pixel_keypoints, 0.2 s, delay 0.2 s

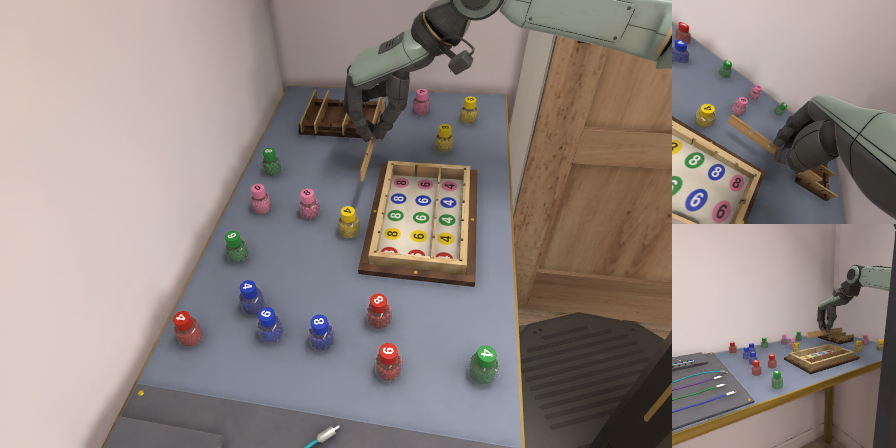R 62 -156 825, -1 69 73, -98 -15 14, 0, tips 20 48 148, 30 65 150, 8 64 150, -14 52 68. Base. Camera 574, -8 -70 -71

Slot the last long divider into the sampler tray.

R573306412571411420558408421t502518493i498492497m499492496r500500500 B500500500
